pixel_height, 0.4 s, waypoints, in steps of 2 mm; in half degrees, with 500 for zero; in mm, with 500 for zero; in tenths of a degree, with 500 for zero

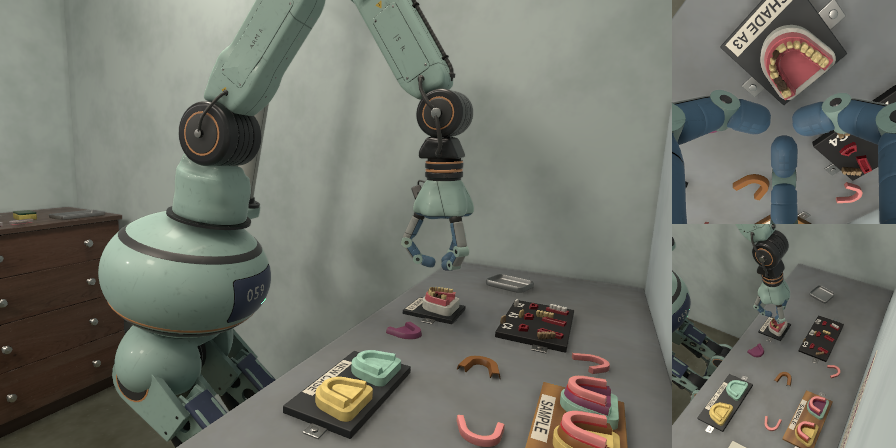R 183 190 734, 5 100 4, 97 -4 -22, 16, tips 0 -18 131, 13 8 132, -13 8 132. Base. Camera 1008, 0 16 99, 100 -2 0

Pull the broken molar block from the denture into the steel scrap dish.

R440272404500500500503t500501501i502501501m498501501
